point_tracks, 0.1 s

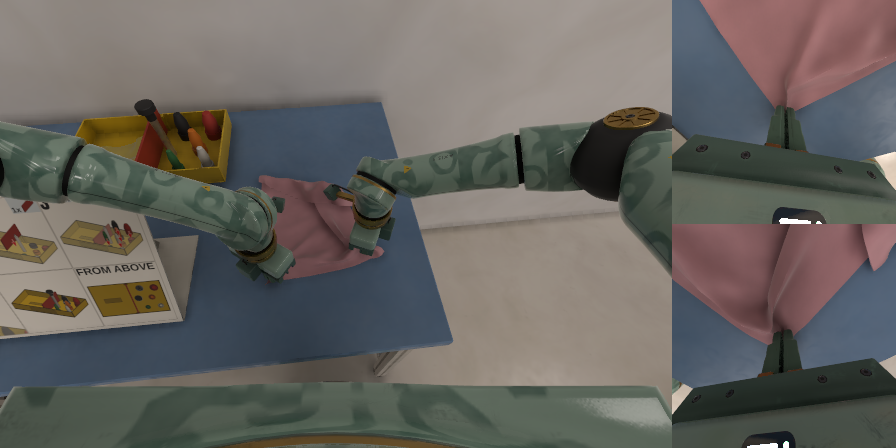R 64 50 657, 0 55 84, 34 -79 51, 2. L -131 103 615, 0 53 85, 85 44 -28, 2. Base. Head 0 57. Camera 593, 0 -54 -84
0: (369.8, 214.6, 0.557)
1: (363.1, 250.7, 0.652)
2: (366.1, 242.1, 0.663)
10: (257.3, 245.8, 0.514)
11: (274.7, 276.5, 0.612)
12: (265.9, 271.2, 0.618)
base: (0.000, 0.000, 0.000)
head: (-0.001, 0.998)

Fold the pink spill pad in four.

0: (370.2, 215.8, 0.560)
1: (363.3, 252.1, 0.653)
2: (366.6, 242.6, 0.666)
10: (257.3, 245.7, 0.514)
11: (274.6, 276.4, 0.612)
12: (266.1, 271.2, 0.618)
